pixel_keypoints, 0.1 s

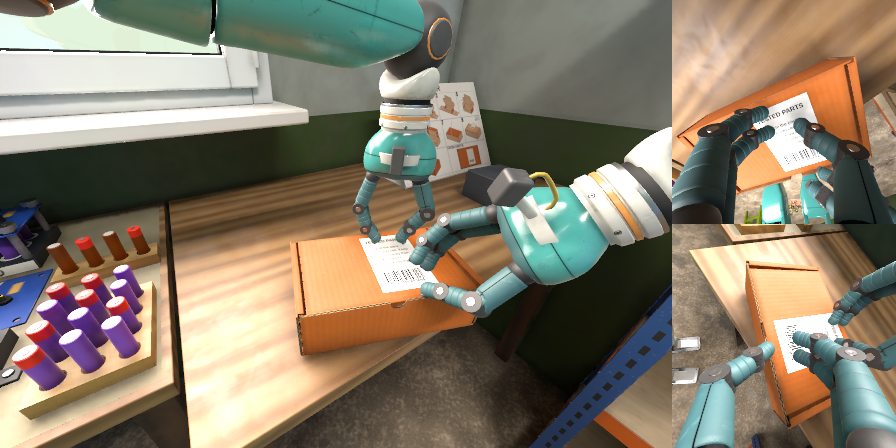R 110 57 299, -64 44 62, 5 -79 61, 19, tips 0 -19 146, 12 17 147, -12 18 147. L 80 11 389, -2 87 49, 96 15 -23, 23, tips 0 19 145, 12 -25 149, -12 -17 147. Base. Head 0 31. Camera 306, 0 -86 -52

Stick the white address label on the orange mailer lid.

R742488454617592455607538472t500497500i500503500m500503500 L568394466569517486540509486t500501500i500503499m500500500 B500500500 E500500
